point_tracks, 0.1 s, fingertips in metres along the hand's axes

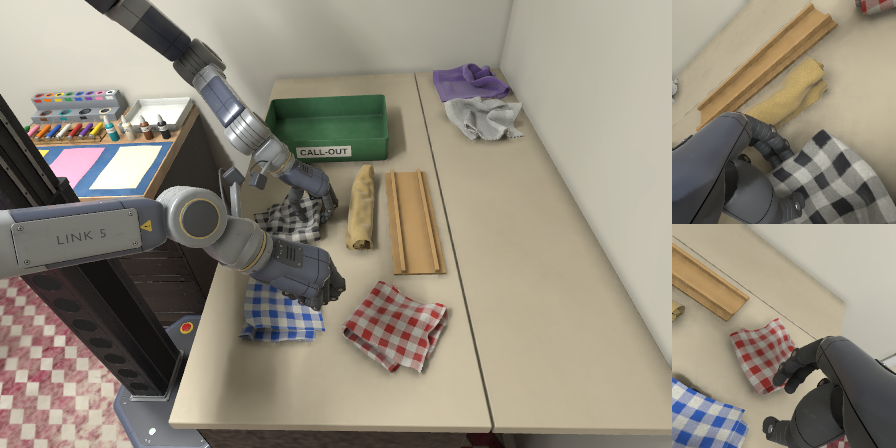R -41 104 636, 6 64 77, 100 -6 -3, 32, tips 15 23 125, 24 70 126, 6 70 125, -10 41 66, -22 40 59. L -49 -18 923, 2 71 71, -100 1 3, 30, tips 15 -23 124, 24 -69 125, 6 -68 125, -10 -40 66, -22 -39 60. Base. Camera 641, -7 -72 -70
0: (298.3, 244.1, 0.544)
1: (291.4, 292.1, 0.637)
2: (325.4, 290.2, 0.635)
3 thumb: (0.015, 0.023, 0.125)
4 index: (0.024, 0.070, 0.126)
5 middle: (0.006, 0.070, 0.125)
6 ring: (-0.010, 0.041, 0.066)
7 little: (-0.022, 0.040, 0.059)
10: (309.1, 171.9, 0.838)
11: (301.5, 214.8, 0.924)
12: (324.1, 214.7, 0.922)
13 thumb: (0.015, -0.023, 0.124)
14 index: (0.024, -0.069, 0.125)
15 middle: (0.006, -0.068, 0.125)
16 ring: (-0.010, -0.040, 0.066)
17 little: (-0.022, -0.039, 0.060)
base: (0.000, 0.000, 0.000)

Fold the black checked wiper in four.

0: (298.5, 244.0, 0.544)
1: (291.5, 292.0, 0.637)
2: (325.4, 290.1, 0.635)
3 thumb: (0.015, 0.022, 0.124)
5 middle: (0.006, 0.071, 0.126)
7 little: (-0.021, 0.040, 0.059)
10: (309.1, 172.5, 0.839)
11: (302.7, 215.3, 0.924)
12: (322.5, 215.2, 0.923)
13 thumb: (0.015, -0.026, 0.124)
14 index: (0.024, -0.064, 0.125)
15 middle: (0.006, -0.064, 0.125)
17 little: (-0.021, -0.039, 0.059)
